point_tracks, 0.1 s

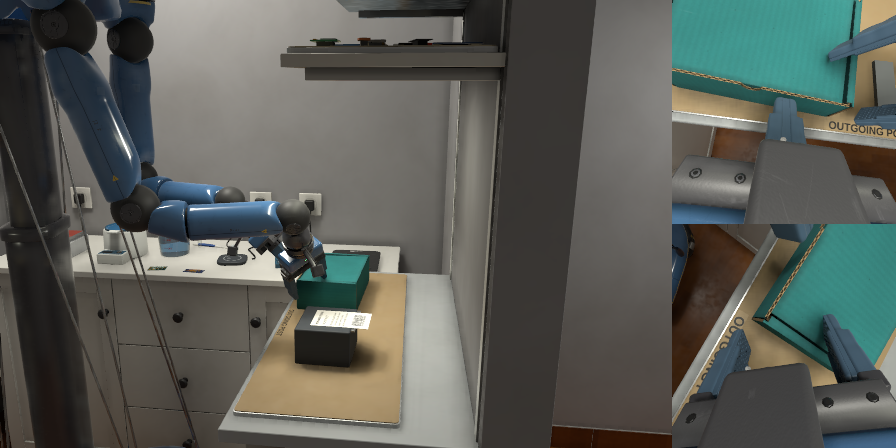R -68 139 1385, 10 69 72, 76 -52 39, 77. L -108 102 1468, 70 71 7, -16 24 -96, 0. Base. Camera 562, 0 -97 -25
0: (298.9, 248.3, 1.299)
1: (290.4, 293.0, 1.366)
2: (321.9, 270.3, 1.404)
10: (258.5, 229.7, 1.460)
11: (291.4, 264.6, 1.458)
12: (293.1, 262.2, 1.477)
base: (0.000, 0.000, 0.000)

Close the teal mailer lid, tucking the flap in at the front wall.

0: (299.3, 249.3, 1.301)
1: (290.5, 293.9, 1.368)
2: (322.0, 271.4, 1.406)
10: (258.8, 229.8, 1.460)
11: (291.6, 264.7, 1.458)
12: (293.4, 262.3, 1.478)
